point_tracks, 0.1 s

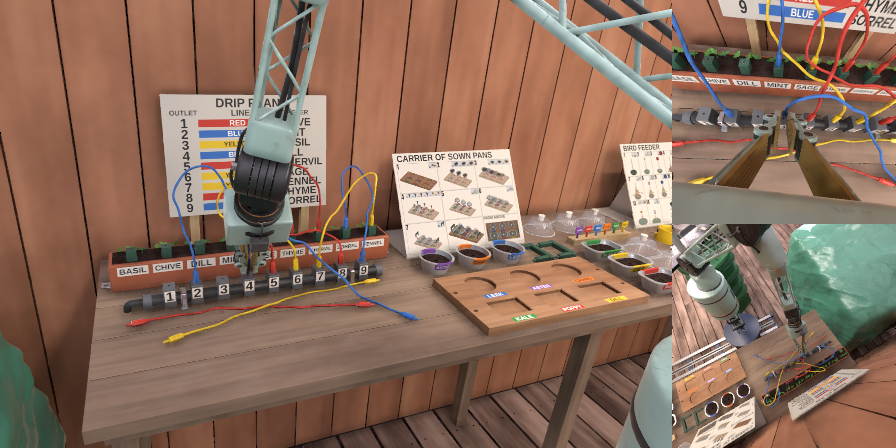R -194 87 1079, -22 50 83, 96 -5 29, 11. Base. Camera 602, 6 -92 -38
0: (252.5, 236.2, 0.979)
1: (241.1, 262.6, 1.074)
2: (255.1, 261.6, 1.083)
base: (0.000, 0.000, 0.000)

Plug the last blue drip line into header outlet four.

0: (252.0, 237.3, 0.984)
1: (243.4, 263.2, 1.081)
2: (252.4, 262.5, 1.087)
